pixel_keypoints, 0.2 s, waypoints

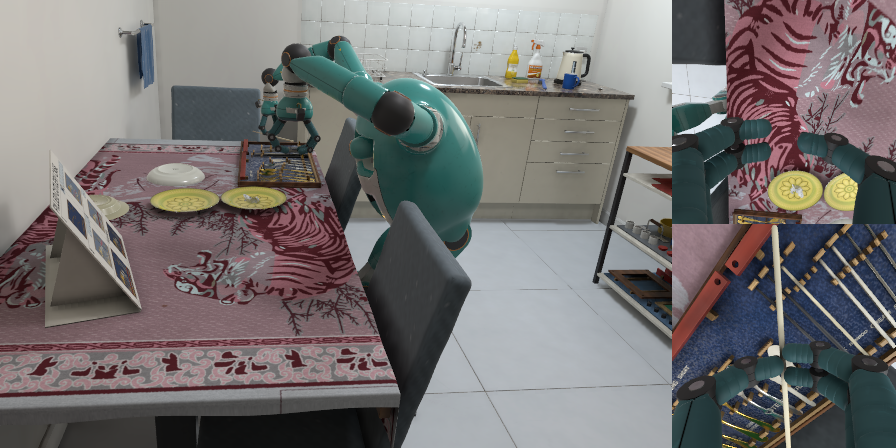R -270 -364 2351, -5 92 39, 59 -29 75, 0, tips 0 -9 130, 12 7 131, -12 7 131. L -109 -179 1460, -6 92 38, -98 3 -22, 21, tips 0 20 130, 12 -18 130, -12 -18 130. Base. Camera 690, 6 -92 -38

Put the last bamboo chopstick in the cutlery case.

R438330522437373521438372522t500504497i500498499m500497498 L458324500448394499467394501t500501500i500500500m500500500 B500500500
